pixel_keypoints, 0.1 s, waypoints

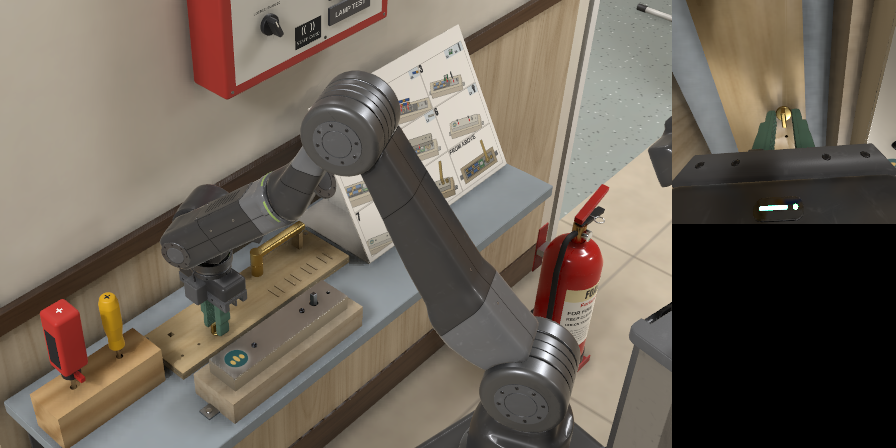R -195 161 1656, -1 78 63, 72 44 -54, 20. Base. Camera 1204, 1 -78 -63

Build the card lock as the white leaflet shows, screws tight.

R375562500376641497384649503 B500500500
